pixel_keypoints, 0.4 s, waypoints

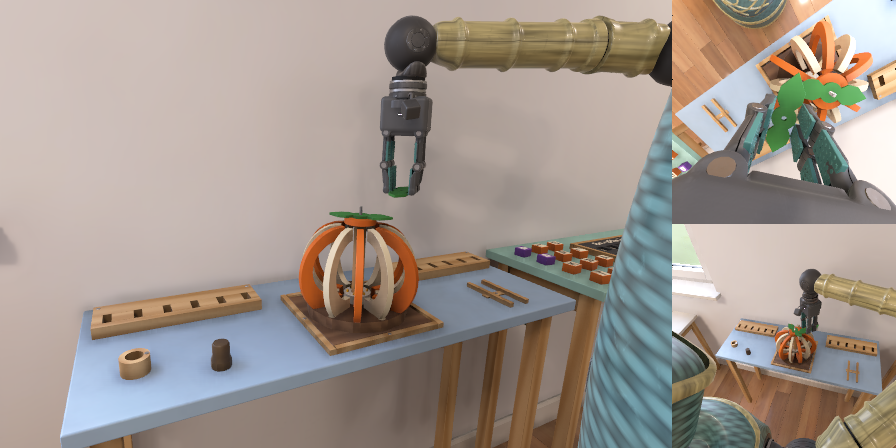R 119 -75 736, -2 97 24, -93 -11 34, 31. Camera 348, 3 -97 -24

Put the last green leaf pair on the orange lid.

R530340480532445490521443472
